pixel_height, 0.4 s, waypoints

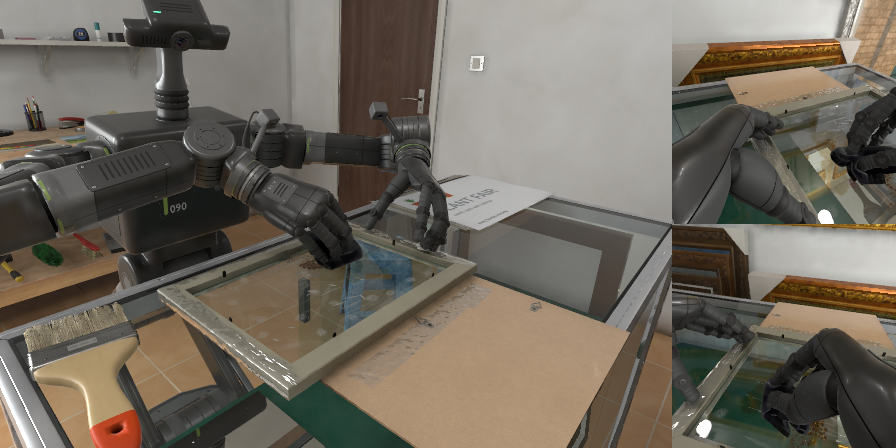R 11 255 592, 57 78 27, 66 -23 -71, 6, tips 16 33 125, 21 53 126, 6 56 127, -12 52 121, -27 49 109. L 96 259 640, -49 73 -49, -58 14 80, 96, tips 15 12 123, 21 -106 124, 4 -106 125, -13 -107 121, -28 -104 102. Camera 296, 0 36 93, 100 -1 0

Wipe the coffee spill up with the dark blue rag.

R307245039501500500494t503536483i498480491m499488494r500497499l500500500 L394231032500501499500t495498500r499501501
